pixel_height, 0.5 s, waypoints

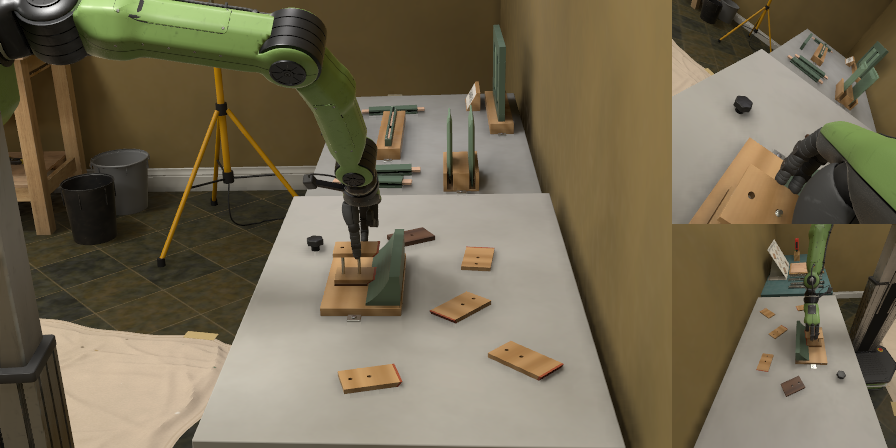R 5 683 1613, 0 100 0, 11 0 99, 52, tips 14 12 124, 24 79 125, 6 80 125, -10 42 56. Base. Camera 771, -2 37 93, 100 5 0

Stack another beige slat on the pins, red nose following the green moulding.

R358264044500500500485t501508500i500496500m500496499r500499501 B500500500
